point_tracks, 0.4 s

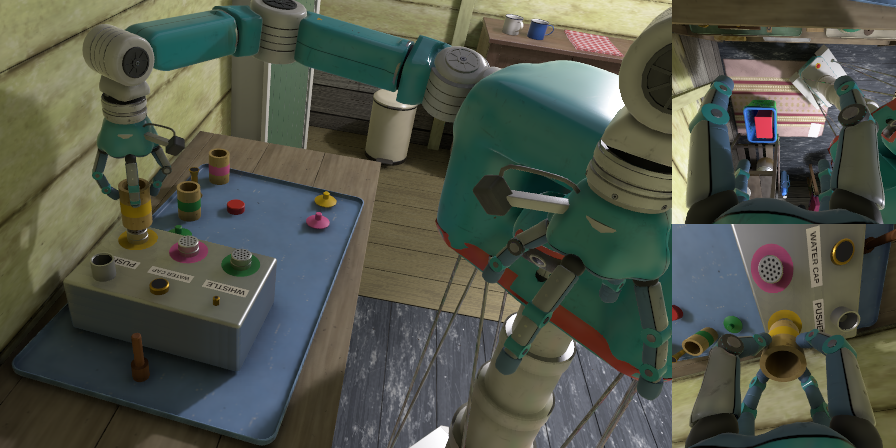R -315 -52 858, -11 81 57, -94 10 -33, 40, tips 0 -27 124, 26 0 123, 0 26 123, -28 0 123. L 184 80 446, -11 81 57, -61 -51 61, 126, tips 0 73 123, 73 0 123, 0 -73 123, -73 0 123. Base. Camera 679, 12 -82 -57
0: (125.1, 118.6, 0.789)
1: (153.3, 187.8, 0.868)
2: (112.5, 191.0, 0.848)
3: (0.000, -0.027, 0.124)
4: (0.026, 0.000, 0.123)
5: (0.000, 0.026, 0.123)
6: (-0.028, 0.000, 0.123)
10: (623.9, 197.0, 0.378)
11: (492.3, 270.8, 0.490)
12: (649.1, 383.6, 0.402)
13: (0.000, 0.073, 0.123)
14: (0.073, 0.000, 0.123)
15: (0.000, -0.073, 0.123)
16: (-0.073, 0.000, 0.123)
base: (0.000, 0.000, 0.000)

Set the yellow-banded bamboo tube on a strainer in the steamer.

0: (124.6, 124.6, 0.794)
1: (147.9, 193.4, 0.870)
2: (117.1, 195.9, 0.855)
3: (0.000, -0.017, 0.120)
4: (0.016, 0.000, 0.119)
5: (-0.001, 0.013, 0.118)
6: (-0.015, 0.000, 0.119)
base: (0.000, 0.000, -0.001)
